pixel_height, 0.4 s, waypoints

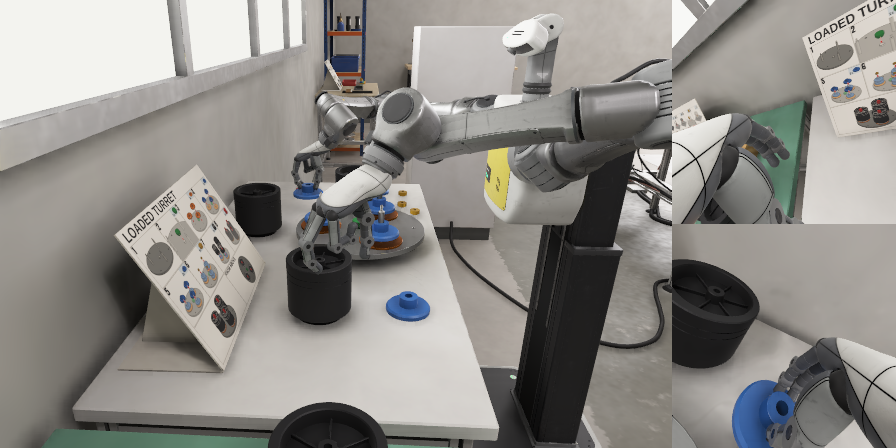R -89 460 1457, 0 100 0, -92 0 40, 32, tips 15 26 134, 26 74 135, 7 74 135, -11 47 60. L 5 333 684, 0 100 0, 87 0 49, 71, tips 12 -8 134, 26 -94 135, 7 -94 136, -11 -44 71. Base. Camera 568, 0 38 93, 100 0 0

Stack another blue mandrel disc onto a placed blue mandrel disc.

R312176157499484499485t503537486i497482495m499482493r500500500 L339255235500500500501t500500500i500500500m500500500r500500499 B500500500
